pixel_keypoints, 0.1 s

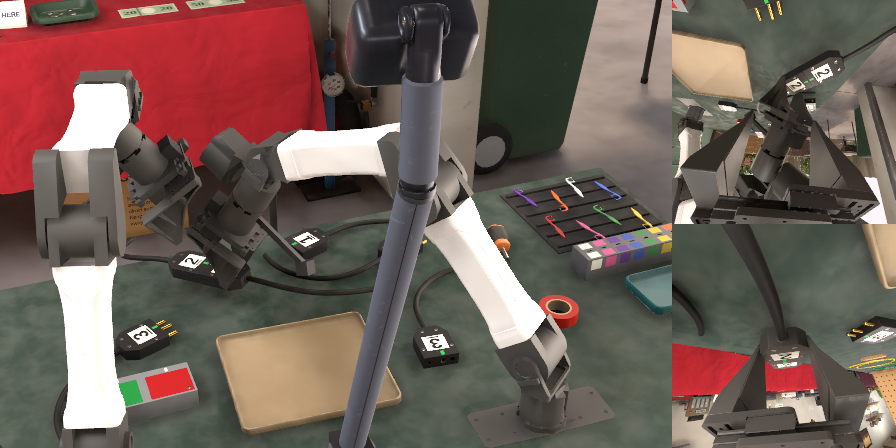R -163 79 1582, -47 63 62, -35 51 -78, 56. L -247 0 1473, 55 57 62, -29 -56 77, 75. Camera 1767, 0 -84 -54

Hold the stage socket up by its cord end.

R442473496413530491402566495 L280427500
